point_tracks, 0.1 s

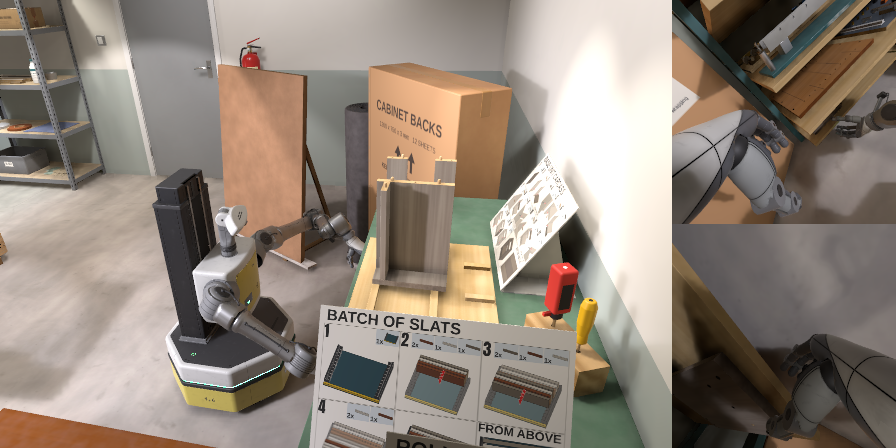R 257 617 2111, 98 -12 18, 3 89 45, 69, tips 12 9 134, 25 94 135, 6 94 135, -11 94 131. L 111 202 2196, 3 89 45, -89 -18 42, 67, tips 12 -9 134, 25 -93 135, 7 -93 136, -12 -93 132. Base. Camera 1509, -3 -89 -45
0: (366.8, 367.1, 2.090)
1: (393.2, 354.7, 2.091)
2: (392.7, 370.0, 2.131)
3: (0.012, 0.009, 0.134)
4: (0.025, 0.094, 0.135)
5: (0.006, 0.094, 0.135)
6: (-0.011, 0.094, 0.131)
10: (358.7, 244.0, 2.142)
11: (350.4, 264.7, 2.214)
12: (367.7, 268.8, 2.177)
13: (0.012, -0.009, 0.134)
14: (0.025, -0.093, 0.135)
15: (0.007, -0.093, 0.136)
16: (-0.012, -0.093, 0.132)
base: (0.000, 0.000, 0.000)

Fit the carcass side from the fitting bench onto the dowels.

0: (367.2, 367.2, 2.089)
1: (393.6, 354.7, 2.090)
2: (393.1, 370.1, 2.131)
3: (0.011, 0.008, 0.134)
5: (0.006, 0.094, 0.136)
13: (0.012, -0.008, 0.134)
14: (0.026, -0.092, 0.135)
